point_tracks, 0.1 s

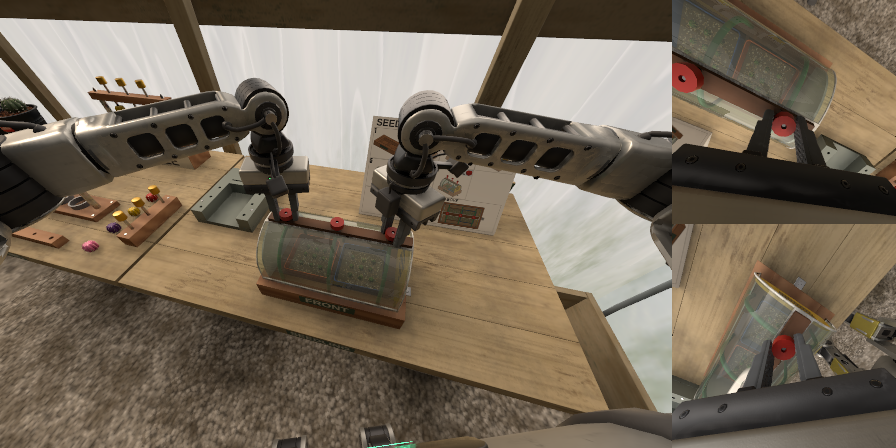R 109 18 429, 0 68 73, 52 63 -58, 26. L -104 -21 466, 0 68 73, -100 2 -2, 27. Base. Head -6 47. Camera 531, 0 -68 -73
0: (406.4, 181.3, 0.342)
1: (384.0, 224.9, 0.443)
2: (400.1, 240.5, 0.416)
10: (273.5, 162.3, 0.378)
11: (273.8, 213.2, 0.465)
12: (296.5, 212.7, 0.466)
base: (0.000, 0.000, 0.000)
head: (-0.104, 0.820)

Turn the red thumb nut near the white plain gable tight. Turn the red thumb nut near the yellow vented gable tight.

0: (406.5, 181.7, 0.341)
1: (387.6, 225.2, 0.442)
2: (396.5, 241.0, 0.415)
10: (273.4, 162.5, 0.378)
11: (275.3, 213.4, 0.466)
12: (294.8, 213.0, 0.466)
head: (-0.106, 0.820)
